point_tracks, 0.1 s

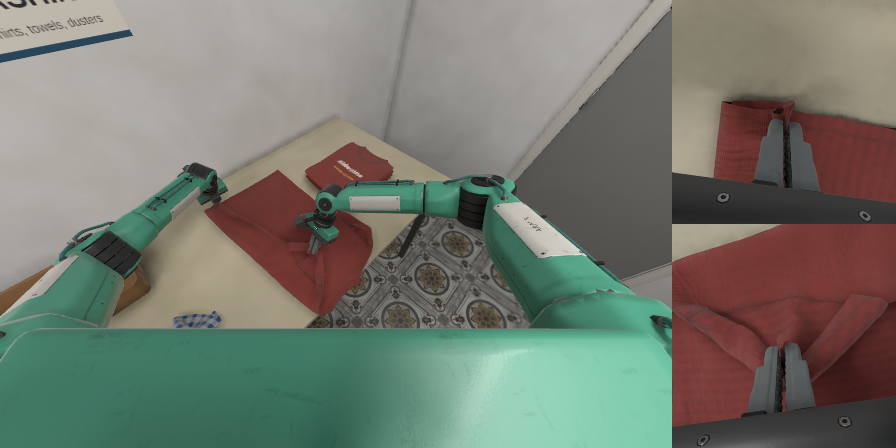R -77 86 764, -30 76 58, -70 -59 41, 4. L -502 -94 936, -26 32 91, 72 -57 40, 3. Base. Head 0 55. Camera 1561, 0 -57 -82
0: (321.7, 221.4, 0.695)
1: (314.8, 250.4, 0.759)
2: (310.1, 245.9, 0.769)
10: (207.6, 187.2, 0.827)
11: (217.5, 199.0, 0.941)
12: (212.4, 201.9, 0.932)
base: (0.000, 0.000, 0.000)
head: (0.001, 0.958)

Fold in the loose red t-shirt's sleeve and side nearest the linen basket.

0: (324.3, 223.0, 0.715)
1: (317.6, 251.3, 0.780)
2: (312.6, 246.5, 0.791)
10: (209.6, 187.8, 0.834)
11: (218.8, 199.6, 0.948)
12: (214.4, 202.2, 0.940)
